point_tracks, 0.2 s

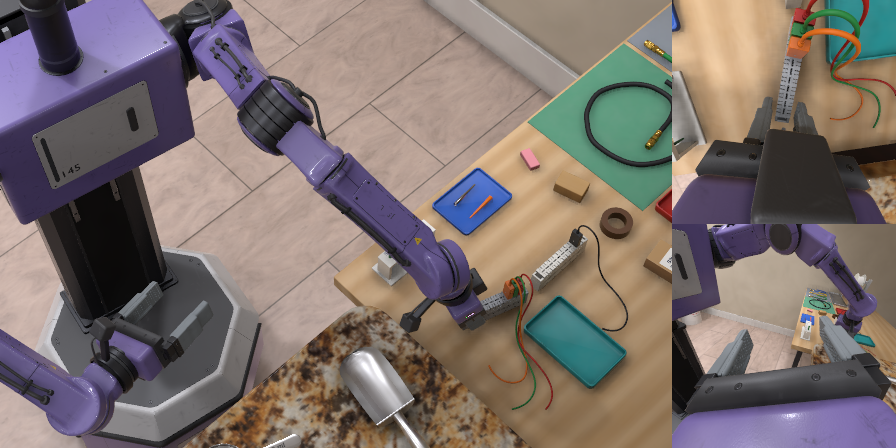R -231 116 1640, 57 -64 51, 78 24 -57, 94. L 223 147 1872, 32 38 87, 43 76 -49, 33. Camera 1701, -1 -54 -84
0: (122.3, 359.8, 1.578)
1: (150.1, 291.3, 1.672)
2: (204.9, 313.1, 1.607)
10: (452.3, 287.3, 1.767)
11: (476.4, 323.6, 1.859)
12: (460.9, 298.2, 1.885)

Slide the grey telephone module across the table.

0: (122.2, 359.6, 1.578)
1: (149.9, 291.1, 1.672)
2: (204.8, 313.0, 1.607)
10: (452.8, 288.1, 1.771)
11: (476.9, 324.4, 1.862)
12: (461.5, 298.9, 1.888)
